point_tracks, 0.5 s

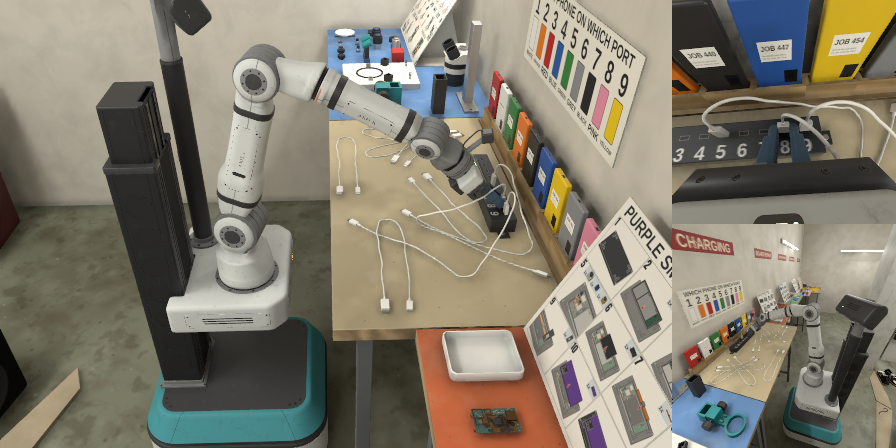R 358 -55 1294, 74 54 40, 1 58 -82, 15. Base. Camera 772, -1 -81 -59
0: (461.4, 166.7, 1.246)
1: (494.9, 194.1, 1.308)
2: (498.7, 202.6, 1.280)
base: (0.000, 0.000, 0.000)

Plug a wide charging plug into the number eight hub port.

0: (462.9, 166.4, 1.245)
1: (496.0, 196.4, 1.302)
2: (498.2, 201.4, 1.286)
